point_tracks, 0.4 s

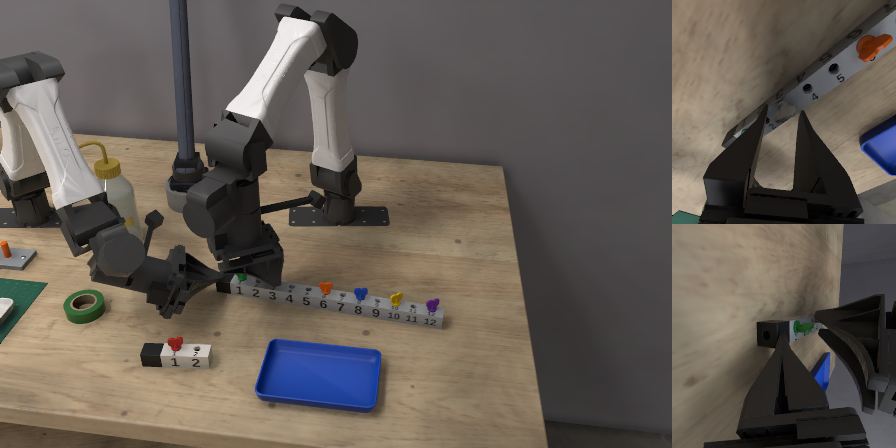R -200 85 1067, 87 27 42, 45 -78 -43, 0. L -103 83 1049, -1 83 56, 41 51 -76, 32. Camera 710, 1 -82 -57
0: (144.8, 256.0, 1.017)
1: (213.5, 278.3, 1.071)
2: (218.0, 269.4, 1.063)
10: (268.7, 212.1, 0.982)
11: (277.8, 282.5, 1.029)
12: (267.1, 264.3, 1.069)

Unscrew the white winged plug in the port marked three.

0: (144.7, 256.0, 1.016)
1: (213.5, 278.4, 1.071)
2: (217.9, 269.4, 1.062)
10: (270.0, 211.6, 0.981)
11: (266.7, 282.1, 1.028)
12: (280.5, 263.6, 1.068)
